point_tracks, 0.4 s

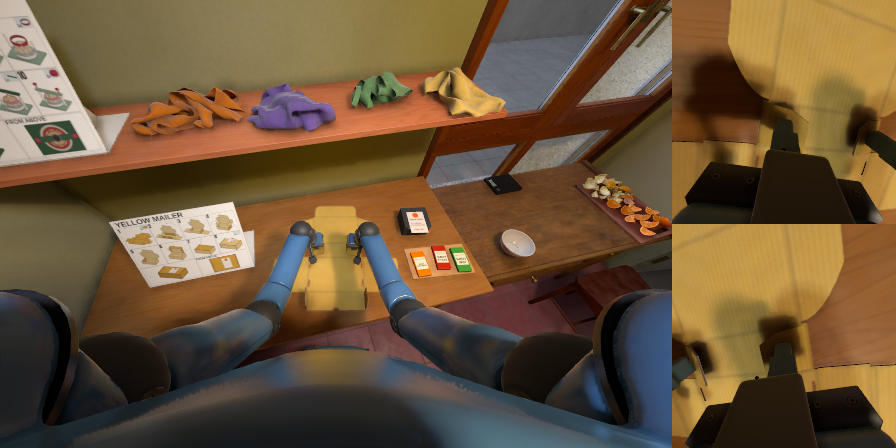R 80 100 994, -15 32 94, 99 9 12, 0. L -86 96 989, 15 31 94, 99 -9 -13, 0. Base. Head 0 56. Camera 913, 0 -56 -83
0: (359.8, 238.7, 0.881)
1: (350.8, 245.5, 0.993)
2: (355.2, 245.8, 0.995)
10: (308.3, 238.0, 0.876)
11: (317.6, 244.6, 0.987)
12: (313.2, 245.0, 0.990)
base: (0.000, 0.000, 0.000)
head: (-0.001, 0.977)

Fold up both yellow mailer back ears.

0: (370.1, 234.3, 0.853)
1: (355.4, 241.5, 0.962)
2: (368.4, 242.4, 0.969)
10: (290.5, 236.3, 0.841)
11: (306.9, 243.1, 0.950)
12: (293.3, 244.1, 0.958)
head: (0.002, 0.977)
